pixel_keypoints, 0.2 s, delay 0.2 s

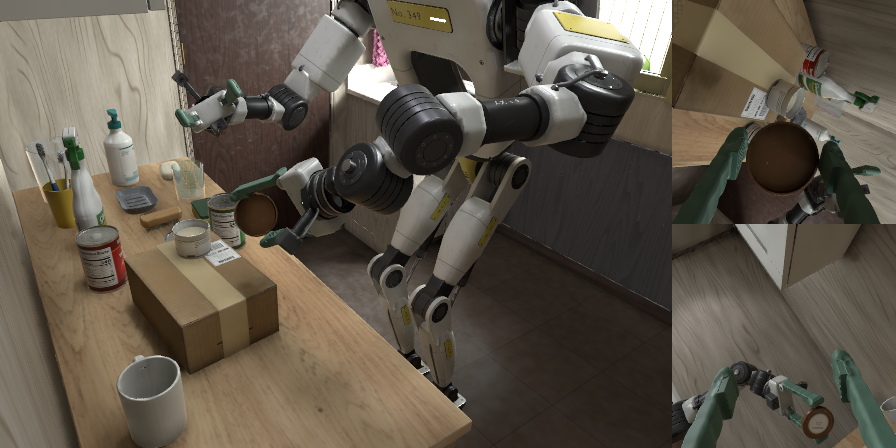R -232 -220 950, 22 10 -97, -84 53 -13, 92. L -124 -12 814, -68 17 71, -49 -82 -28, 71. Camera 606, 1 -87 -48

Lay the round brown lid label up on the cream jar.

R377336493403303493349349492 L463452546400413522424475546
